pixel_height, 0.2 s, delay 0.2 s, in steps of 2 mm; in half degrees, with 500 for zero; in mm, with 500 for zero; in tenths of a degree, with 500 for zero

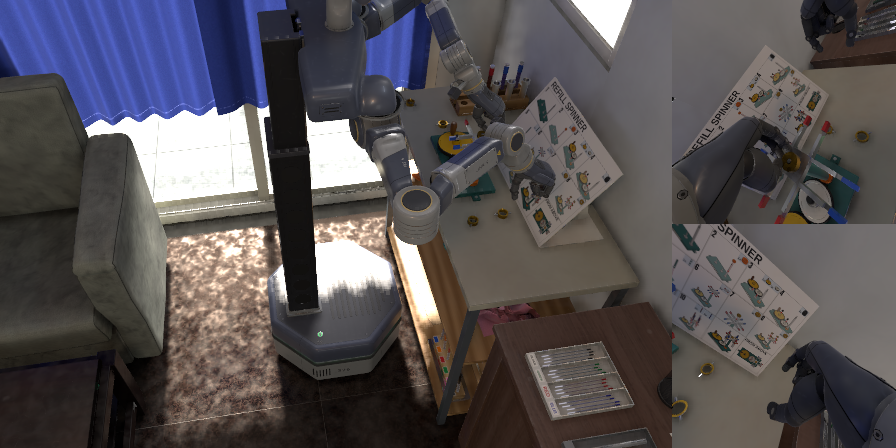R 468 1047 1012, 0 100 0, 99 1 15, 34, tips 15 13 124, 16 80 126, 7 44 74, -10 41 65, -21 39 59. L 401 1055 1261, 0 100 0, -92 0 40, 0, tips 2 -49 115, 23 -63 125, 7 -60 124, -10 -43 56, -22 -42 51. Base. Camera 2069, -1 75 66, 100 2 0

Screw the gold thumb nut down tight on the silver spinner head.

R527193511500500500501t500500500i500500500m500500500l500500500 L483132507500500500500t517481493i497522493m498518492r500500500l500500500 B500500500
